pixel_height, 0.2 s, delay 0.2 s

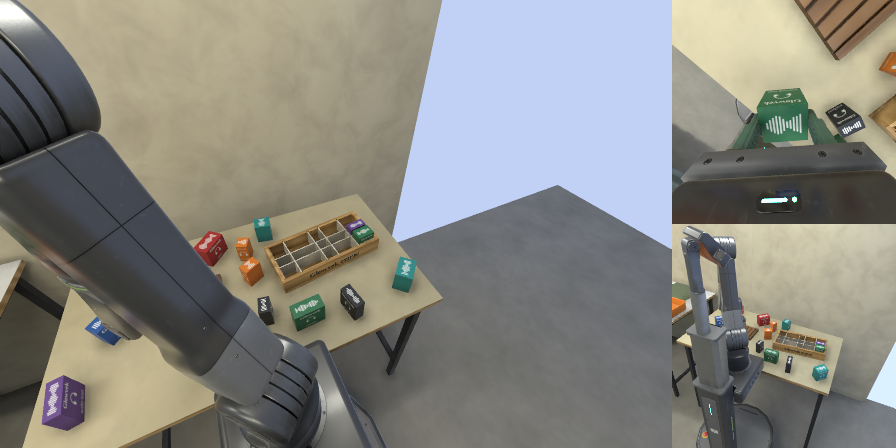R -301 627 271, 0 100 0, 25 0 97, 62. Base. Camera 769, 0 70 72, 100 0 0

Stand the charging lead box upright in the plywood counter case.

R235296183500512500498 B500500500
